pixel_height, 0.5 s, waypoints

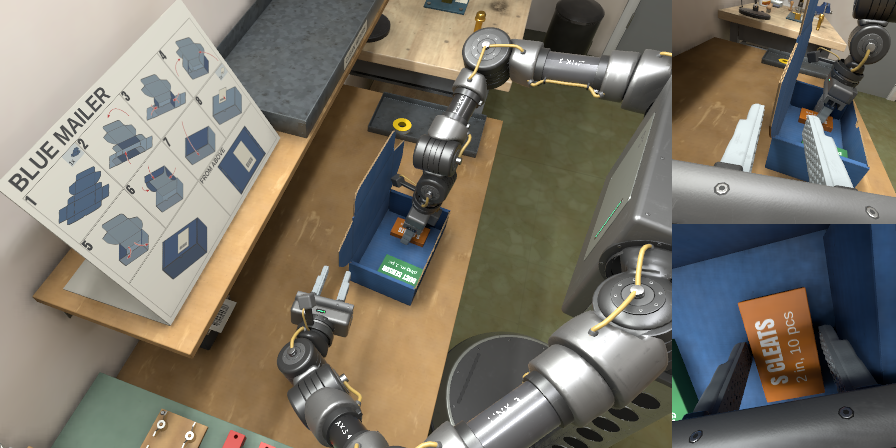R 191 1053 757, -15 98 8, 44 0 90, 60. L 0 884 522, 27 14 95, 96 0 -27, 35. Base. Camera 1073, 0 80 59, 100 0 0

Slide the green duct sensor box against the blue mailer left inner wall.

R411222052500500500500 L335275189 B500500500
